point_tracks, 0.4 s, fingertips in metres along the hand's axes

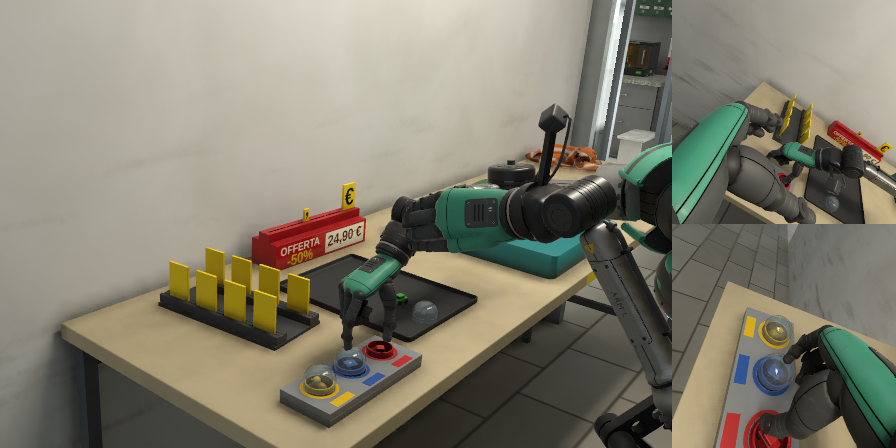R 52 187 1199, -3 99 15, -82 7 -57, 43, tips 15 7 124, 15 87 126, 6 44 74, -10 40 66, -22 39 60. L 160 -11 967, 4 12 99, 100 2 -5, 96, tips 15 12 123, 21 -106 124, 4 -106 125, -13 -107 122, -28 -104 102. Base. Camera 1480, 5 -95 -32
0: (369.3, 265.3, 1.181)
1: (382.0, 334.1, 1.217)
2: (351.3, 340.1, 1.181)
3 thumb: (0.015, 0.007, 0.124)
4 index: (0.015, 0.087, 0.126)
5 middle: (0.006, 0.044, 0.074)
6 ring: (-0.010, 0.040, 0.066)
7 little: (-0.022, 0.039, 0.060)
10: (468.3, 200.5, 0.848)
11: (500.2, 215.0, 0.964)
12: (411.8, 213.7, 0.970)
13 thumb: (0.015, 0.012, 0.123)
14 index: (0.021, -0.106, 0.124)
15 middle: (0.004, -0.106, 0.125)
16 ring: (-0.013, -0.107, 0.122)
17 little: (-0.028, -0.104, 0.102)
base: (0.000, 0.000, 0.000)

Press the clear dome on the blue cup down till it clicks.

0: (369.2, 266.6, 1.181)
1: (383.0, 334.7, 1.219)
2: (352.3, 341.5, 1.183)
7 little: (-0.021, 0.039, 0.060)
10: (469.5, 200.0, 0.848)
11: (501.2, 214.6, 0.964)
12: (412.8, 213.2, 0.969)
